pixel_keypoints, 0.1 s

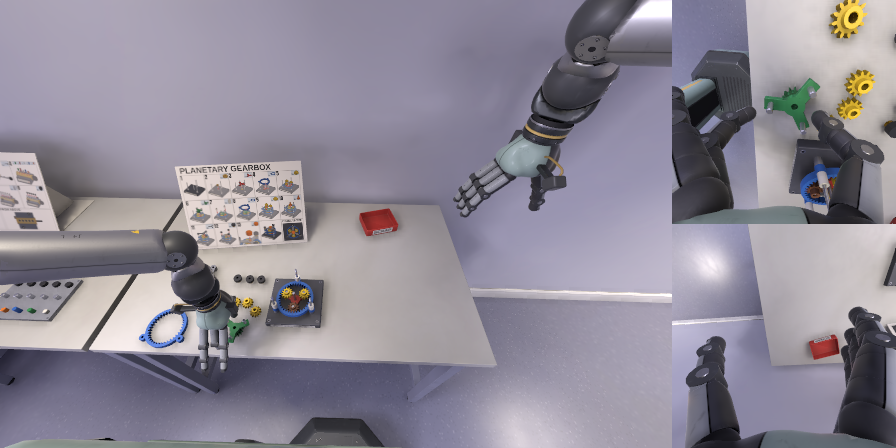R 337 -42 518, 0 69 73, -100 -2 2, 126, tips 0 -75 145, 23 74 147, 0 74 147, -23 74 147. L -288 279 674, 0 70 71, 3 -71 70, 60, tips 0 40 145, 23 -99 132, 0 -38 147, -23 -98 133. Base. Camera 745, 0 -68 -73

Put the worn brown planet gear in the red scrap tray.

R693391499i500500500m500500500 L374616476395625484385675473t500500500i500496496m500500500r500496496 B500500500
